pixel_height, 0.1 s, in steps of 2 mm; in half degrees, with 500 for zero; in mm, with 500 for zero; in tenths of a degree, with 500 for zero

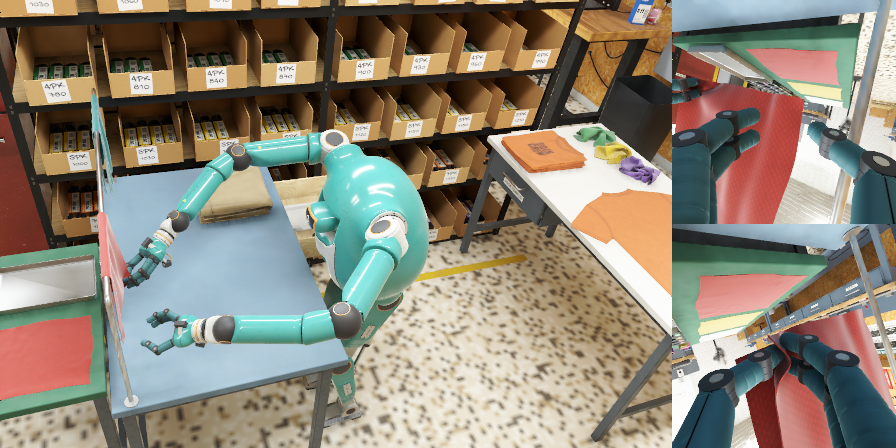R -489 1290 1176, -48 35 -80, 77 -27 -58, 0, tips 0 -8 146, 12 4 148, -12 2 146. L -374 1267 974, -90 38 19, -13 19 -97, 44, tips 0 31 145, 12 -30 147, -12 -30 147. Base. Camera 2279, 6 65 76, 100 -10 0

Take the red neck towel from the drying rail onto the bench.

R133277496500500498500t500528483i500476486m500481489 L150331506500500500501t500500500i500500500m500500500 B500500500
